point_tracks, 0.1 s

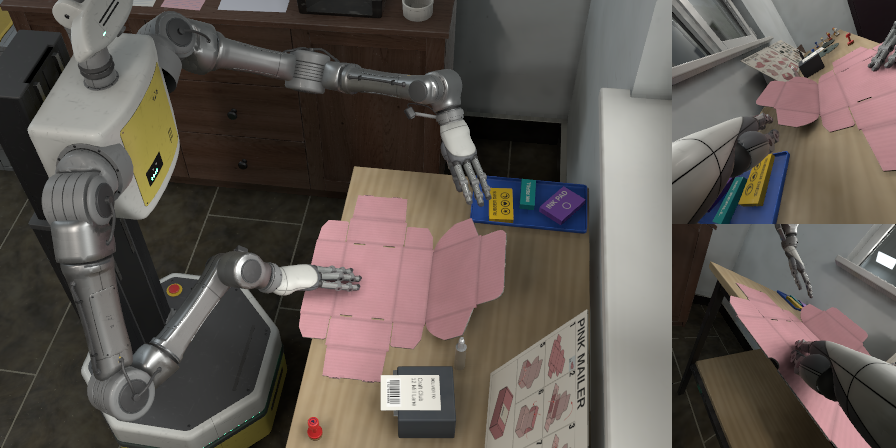R -57 169 1903, 21 61 77, 93 -36 3, 36, tips 32 109 95, 29 155 105, 5 166 109, -19 156 106. L 288 -98 1993, 11 76 64, -30 -59 75, 38, tips 30 -104 101, 29 -155 105, 5 -164 112, -18 -154 109. Base. Camera 2259, -6 -65 -76
0: (297.1, 267.3, 1.811)
1: (298.6, 301.5, 1.902)
2: (321.4, 292.5, 1.904)
3: (0.032, 0.109, 0.095)
4: (0.029, 0.155, 0.105)
5: (0.005, 0.166, 0.109)
6: (-0.019, 0.156, 0.106)
10: (454.2, 141.0, 1.916)
11: (450.3, 175.4, 2.015)
12: (460.3, 189.0, 1.971)
13: (0.030, -0.104, 0.101)
14: (0.029, -0.155, 0.105)
15: (0.005, -0.164, 0.112)
16: (-0.018, -0.154, 0.109)
base: (0.000, 0.000, 0.000)

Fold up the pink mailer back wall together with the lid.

0: (299.8, 269.8, 1.818)
1: (300.8, 303.1, 1.908)
2: (317.7, 297.3, 1.911)
3: (0.031, 0.106, 0.099)
4: (0.029, 0.157, 0.102)
5: (0.005, 0.145, 0.127)
6: (-0.020, 0.157, 0.105)
10: (453.8, 150.7, 1.936)
11: (449.7, 184.2, 2.036)
12: (459.8, 198.1, 1.991)
13: (0.030, -0.105, 0.100)
15: (0.005, -0.165, 0.111)
16: (-0.019, -0.157, 0.105)
